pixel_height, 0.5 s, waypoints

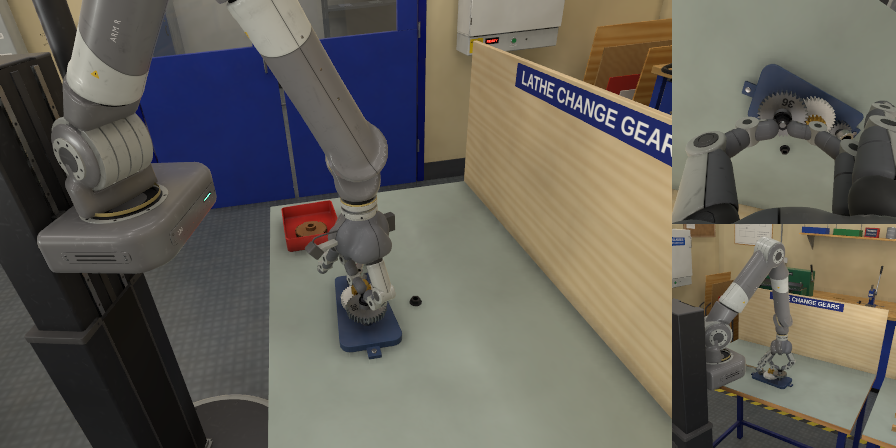R 8 538 643, 0 100 0, -47 0 88, 10, tips 0 -19 158, 30 115 165, 0 14 160, -30 117 163. Base. Camera 619, -4 51 86, 100 9 0

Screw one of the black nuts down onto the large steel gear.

R366294081500631500490t500504498i500490506m500493496r500485510 B500500500
